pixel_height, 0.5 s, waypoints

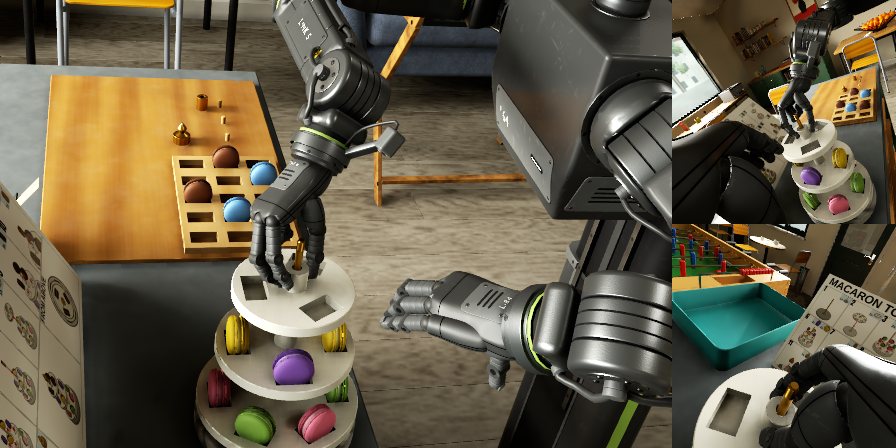R 41 581 738, 23 92 -32, -83 1 -56, 22, tips 12 21 105, 20 55 106, 6 57 105, -9 36 47, -18 35 43. L 174 506 574, -4 93 36, 78 25 -57, 81, tips 13 10 103, 18 -89 104, 3 -90 105, -11 -90 102, -24 -88 86. Base. Camera 804, 8 57 82, 99 -14 0

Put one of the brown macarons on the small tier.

R275208273500500500518t500492500i500511500m500508500r500499507l501498506 L451340298 B500500500
